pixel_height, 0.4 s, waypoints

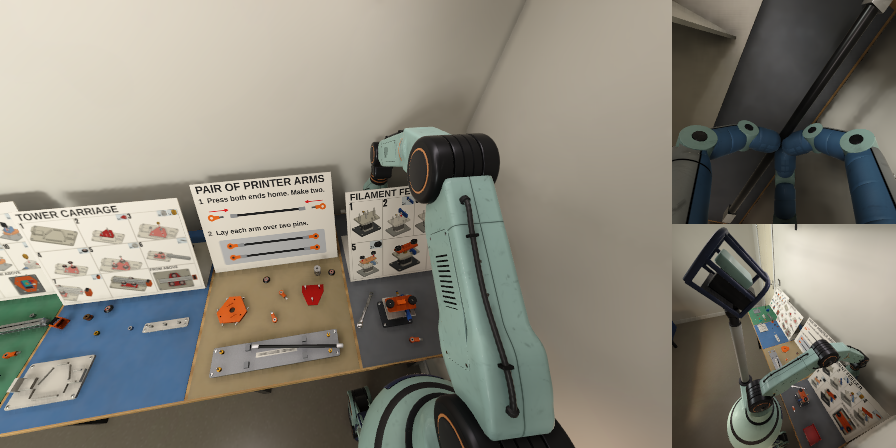R 141 631 607, -1 100 6, -13 -6 99, 1, tips 0 -12 132, 5 4 132, -5 4 132. Base. Head -8 50. Camera 696, 0 77 64, 100 0 0

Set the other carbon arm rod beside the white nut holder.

R378178223495500500517t500519484i476485471m523485472 B500500500 E501500
